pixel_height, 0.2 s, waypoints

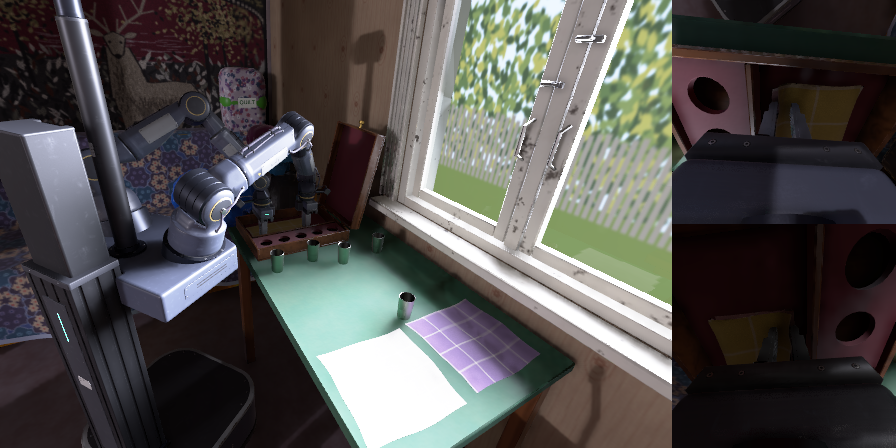R -86 638 1253, 0 100 0, 49 0 -87, 18. L -247 639 1163, 0 100 0, -49 0 87, 18. Base. Camera 669, 3 45 89, 100 -6 0

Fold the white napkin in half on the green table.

R305224033500500500500 L262232032500500500500 B500500500
